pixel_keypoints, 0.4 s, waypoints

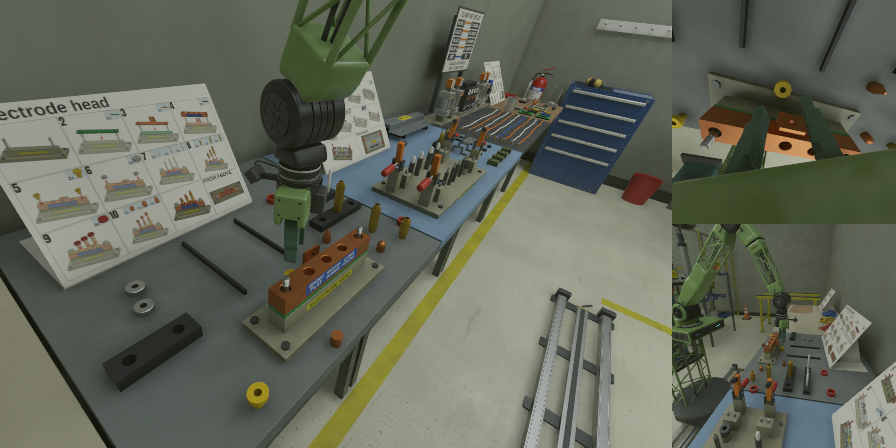R -74 48 572, -12 83 55, 13 -53 84, 42. Base. Camera 446, 12 -83 -55

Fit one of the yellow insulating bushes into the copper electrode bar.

R458498565452593565459563552 B500500500
